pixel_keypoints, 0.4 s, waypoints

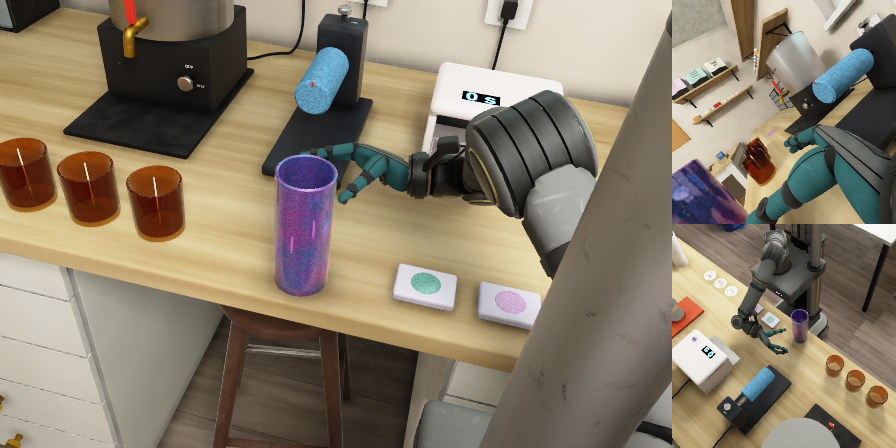R -15 -63 806, -85 37 -37, -52 -58 62, 81, tips 13 -10 103, 18 89 104, 3 90 105. Camera 575, 8 -76 -65

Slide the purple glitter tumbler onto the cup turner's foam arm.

R574416471t500500500i500500500
